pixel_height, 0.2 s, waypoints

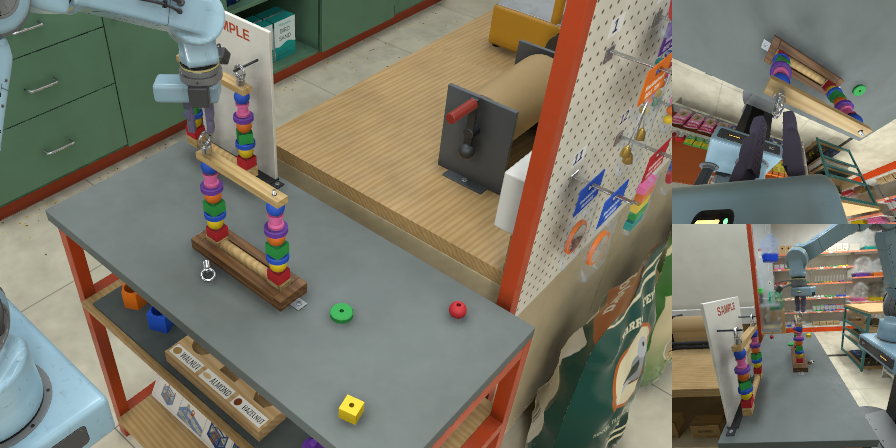R -210 674 1047, 0 100 0, 100 0 -1, 20. Camera 963, 1 65 76, 100 -2 0

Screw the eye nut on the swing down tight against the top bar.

R206124289500402500499
